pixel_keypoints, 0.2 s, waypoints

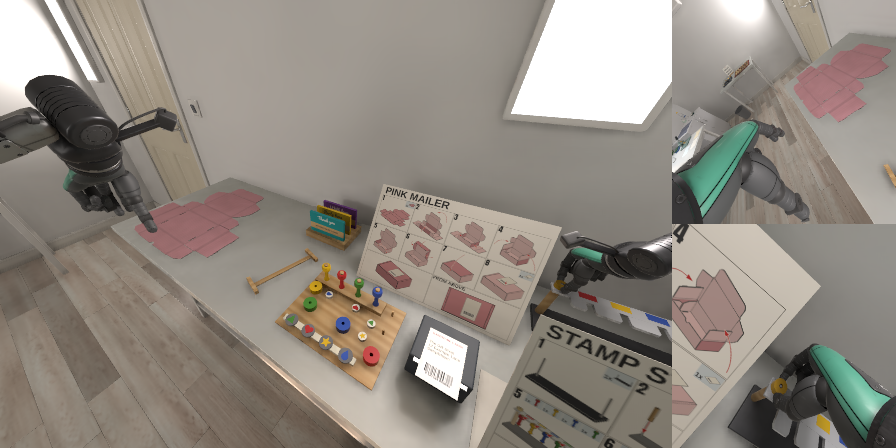R 546 144 549, -1 81 59, 46 -52 72, 7, tips 14 33 124, 16 66 125, 7 44 63, -10 41 57, -22 41 51. L -385 -14 443, 1 81 59, 84 32 -45, 96, tips 15 12 123, 24 -106 124, 6 -107 125, -10 -40 66, -21 -39 59. Base. Head 9 31. Camera 570, -1 -81 -58

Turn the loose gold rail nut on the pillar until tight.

R759531502725590511726583495t504516495i501489496m500501499r500502499l500501499 L262397502t501500500i500500500m499500500r500500500l500500500 B500500500 E500500
